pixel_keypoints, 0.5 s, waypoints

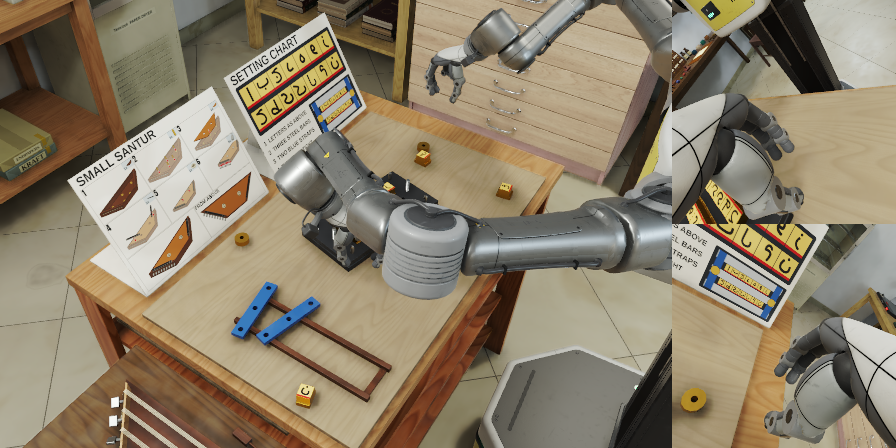R 269 -326 1597, 1 71 70, -68 -51 53, 40, tips 14 23 134, 26 79 135, 7 79 135, -11 43 71. L 49 69 1248, 0 72 70, -99 10 -10, 41, tips 14 -22 134, 26 -79 136, 7 -80 135, -11 -43 71. Base. Camera 1843, 0 -72 -70

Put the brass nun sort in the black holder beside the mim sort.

R611239500616312498596296501t500500500i500500500m500499500r500500500 L497564417483645411510616433t500501500i500499500m500500500r500499499 B500500500
